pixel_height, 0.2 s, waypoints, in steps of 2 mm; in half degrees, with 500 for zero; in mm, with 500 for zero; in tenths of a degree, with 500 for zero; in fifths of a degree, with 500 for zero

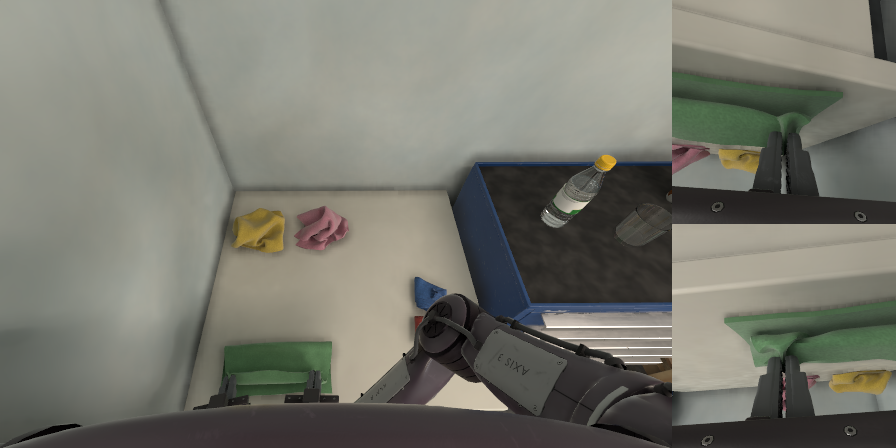R -48 802 134, 1 62 79, -100 0 1, 3. L -245 802 123, -16 62 77, -98 0 -20, 4. Base. Head 0 54. Camera 1644, 0 81 58, 100 0 0

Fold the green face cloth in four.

R317378421500500500523 L226383421500500500522 B500499500
